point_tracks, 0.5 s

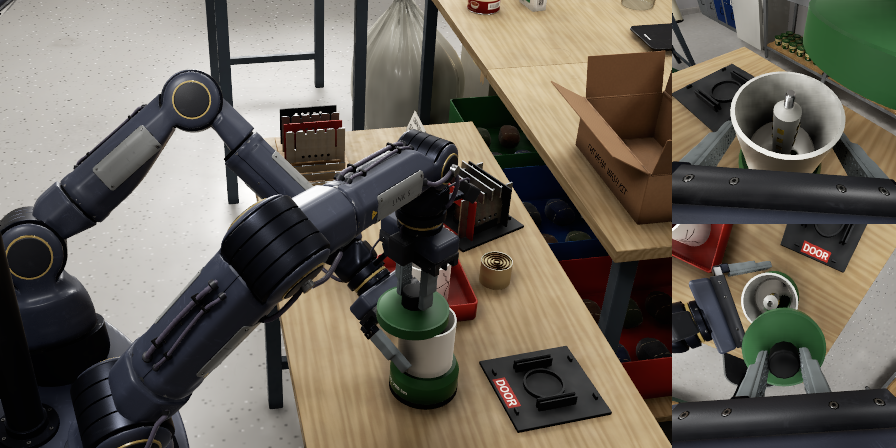R 114 100 1344, -1 82 57, 65 44 -62, 34. L 141 189 1463, 64 75 -17, -65 42 -63, 110. Base. Camera 1920, 1 -82 -57
0: (418.9, 223.9, 1.276)
1: (400.7, 283.1, 1.361)
2: (427.1, 301.3, 1.327)
10: (375.1, 285.3, 1.484)
11: (399.5, 364.4, 1.423)
12: (448.6, 322.8, 1.504)
base: (0.000, 0.000, 0.000)

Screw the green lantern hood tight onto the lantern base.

0: (437.2, 216.0, 1.327)
1: (426.3, 279.5, 1.401)
2: (436.8, 285.2, 1.389)
10: (372.0, 304.8, 1.514)
11: (402.0, 374.7, 1.433)
12: (451.0, 332.9, 1.514)
